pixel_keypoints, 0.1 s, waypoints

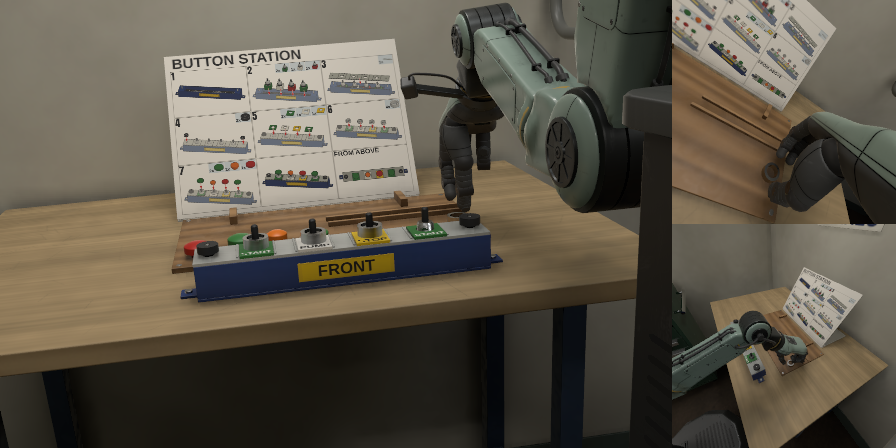R 184 -45 1072, 7 95 29, 2 -29 96, 39, tips 19 27 149, 31 85 150, 8 85 150, -13 49 80. Base. Camera 331, -7 -95 -29

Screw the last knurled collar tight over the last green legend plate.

R617358513621483518617470507t500507500i500495500m500495500r500500499 B500500500
